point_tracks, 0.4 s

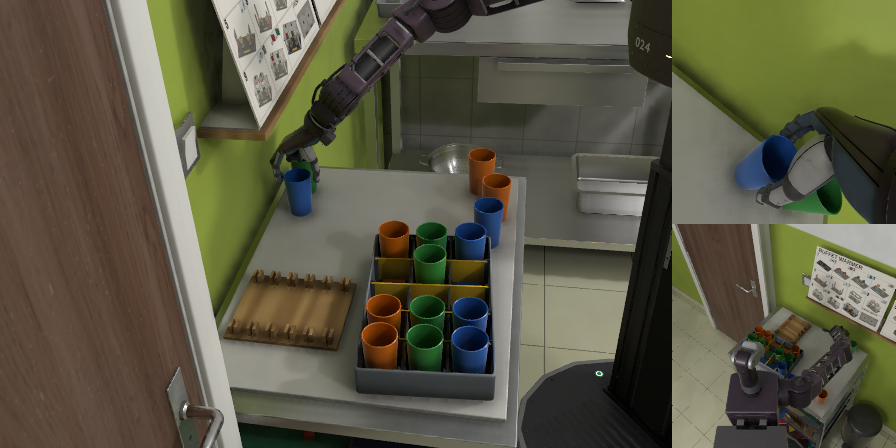R -78 -97 1590, 7 81 58, -97 -7 22, 64, tips 12 1 105, 20 78 106, 5 77 105, -8 33 55, -18 33 50. Base. Camera 934, -7 -81 -58
0: (290.6, 123.4, 1.521)
1: (316.5, 176.8, 1.581)
2: (277.0, 174.3, 1.600)
3: (0.012, 0.001, 0.105)
4: (0.020, 0.078, 0.106)
5: (0.005, 0.077, 0.105)
6: (-0.008, 0.033, 0.055)
7: (-0.018, 0.033, 0.050)
base: (0.000, 0.000, 0.000)

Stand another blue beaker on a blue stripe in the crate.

0: (291.4, 125.7, 1.524)
1: (314.0, 178.8, 1.586)
2: (280.7, 176.6, 1.602)
3: (0.012, 0.008, 0.105)
4: (0.020, 0.071, 0.106)
5: (0.005, 0.069, 0.105)
6: (-0.008, 0.034, 0.055)
